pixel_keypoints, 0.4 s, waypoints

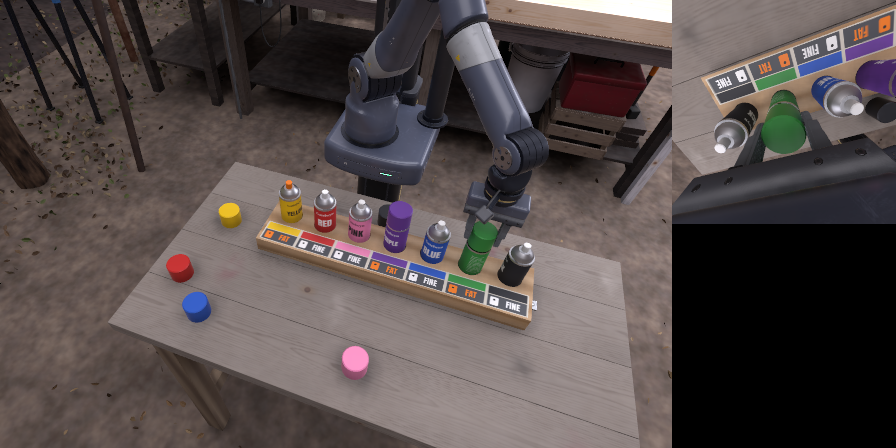R 307 25 882, -2 66 75, -93 -28 22, 50. Base. Camera 820, 2 -66 -75

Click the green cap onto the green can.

R659466519656530519628518516 B500500500
